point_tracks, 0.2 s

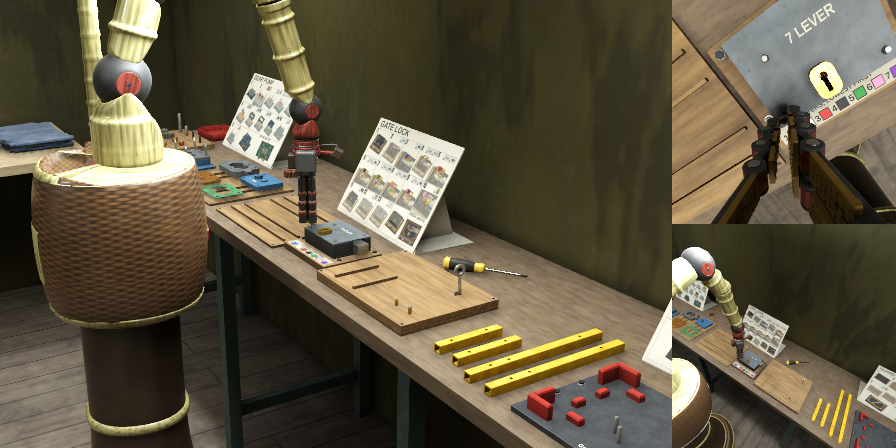R -72 -24 2238, 1 95 32, -2 32 -95, 7. Base. Camera 801, -1 -94 -33
0: (306.0, 169.1, 2.199)
1: (307.3, 212.3, 2.251)
2: (306.8, 215.6, 2.225)
base: (0.000, 0.000, 0.000)

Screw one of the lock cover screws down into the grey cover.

0: (306.2, 169.2, 2.198)
1: (307.4, 212.8, 2.246)
2: (307.0, 215.2, 2.227)
